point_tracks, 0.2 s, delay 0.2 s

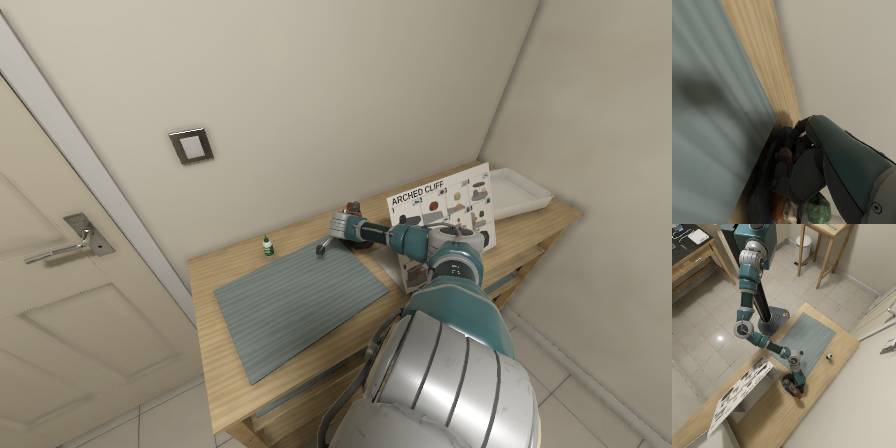R 48 35 946, 50 39 77, -55 -54 64, 10, tips 18 29 107, 18 64 108, 6 45 64, -10 42 58, -22 41 52. Base. Head -57 41. Camera 671, 0 -75 -66
0: (331.4, 219.5, 0.854)
1: (350.4, 234.9, 0.936)
2: (345.7, 230.2, 0.956)
3: (0.018, 0.029, 0.107)
4: (0.018, 0.064, 0.108)
5: (0.006, 0.045, 0.064)
6: (-0.010, 0.042, 0.058)
7: (-0.022, 0.041, 0.052)
base: (0.000, 0.000, 0.000)
head: (-1.000, 0.720)

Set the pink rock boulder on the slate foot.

0: (331.5, 220.9, 0.857)
1: (350.1, 235.9, 0.941)
2: (346.0, 231.8, 0.958)
3: (0.018, 0.031, 0.105)
4: (0.019, 0.060, 0.107)
7: (-0.021, 0.041, 0.052)
head: (-0.998, 0.720)
